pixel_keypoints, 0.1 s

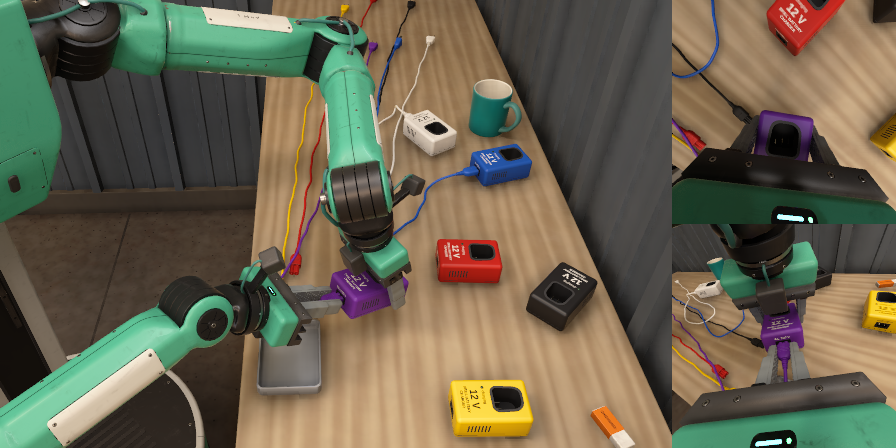R -13 108 928, 75 1 66, 53 58 -62, 18. L 71 91 984, 20 63 75, 53 58 -62, 65. Camera 795, 0 -74 -68

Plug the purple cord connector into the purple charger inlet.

R428617508494601501501615513 L531515497557614500529567494
